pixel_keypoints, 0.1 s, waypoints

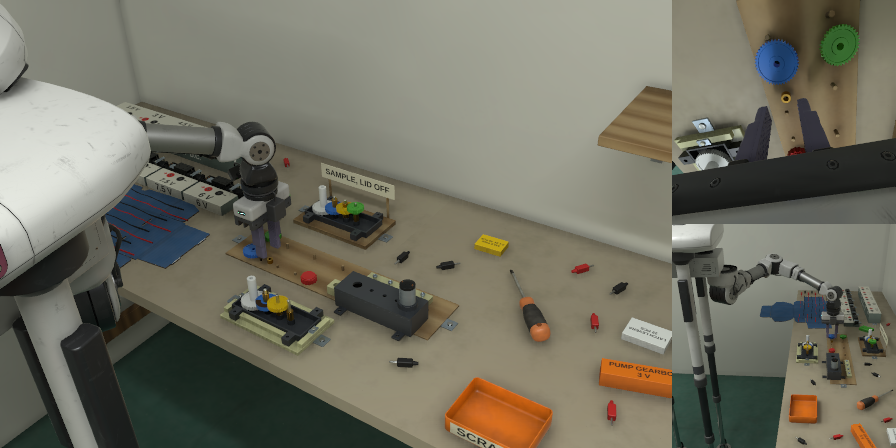R -133 44 1496, 7 84 54, 60 -46 65, 30. Camera 892, -6 -84 -55

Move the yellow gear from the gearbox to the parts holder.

R425448442420545439444519449
